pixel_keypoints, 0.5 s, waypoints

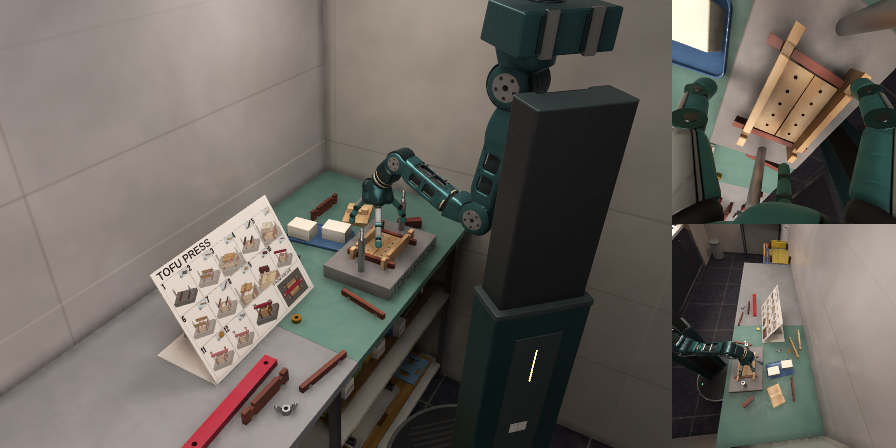R 125 10 1665, 4 86 51, 84 25 -48, 148, tips 0 -89 150, 76 44 150, -77 45 151. Base. Camera 1001, -1 -85 -53

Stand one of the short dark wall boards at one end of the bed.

R529419516510459516549478531t500519502i476487502m522488502 B500500500
